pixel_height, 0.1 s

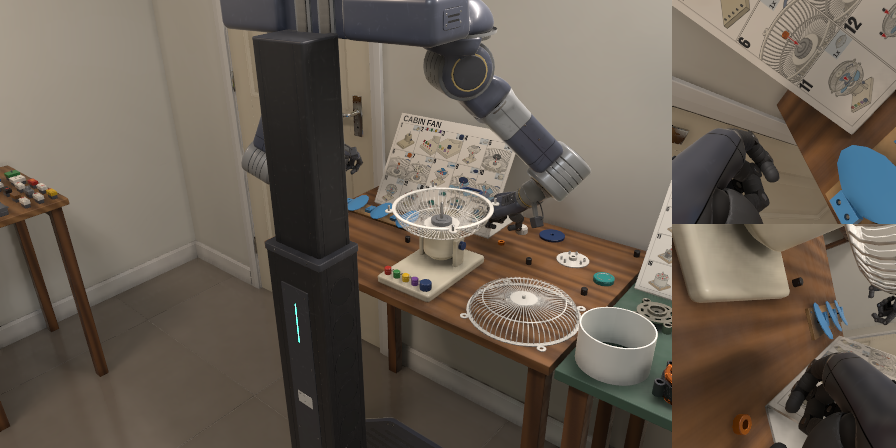R 410 768 1489, 15 87 47, -95 0 30, 16, tips 17 25 106, 17 69 107, 6 43 74, -10 41 66, -21 39 60. L -14 715 1803, -20 96 21, -72 0 -70, 27, tips 16 -18 106, 16 -76 107, 7 -44 74, -10 -40 66, -22 -39 59. Base. Camera 811, -3 44 90, 100 6 0

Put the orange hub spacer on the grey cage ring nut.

R501232032500500500499t500500500i500500500m500500500r500500500l501500500 L344177096500500500501t500500500i500500500m500500500r500500501l500499500 B500500500
